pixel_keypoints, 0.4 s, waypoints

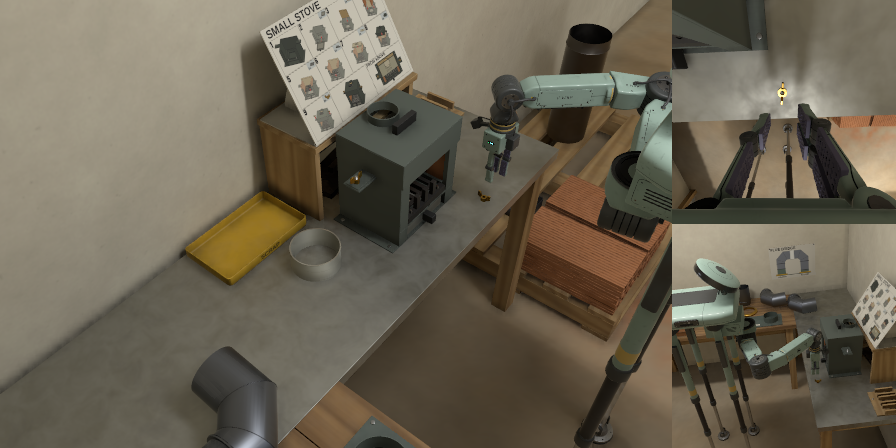R 424 -140 1757, 4 71 70, 68 -53 50, 34. Base. Camera 1266, -4 -71 -71

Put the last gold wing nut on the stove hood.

R654383521643442521655427520 B500500500
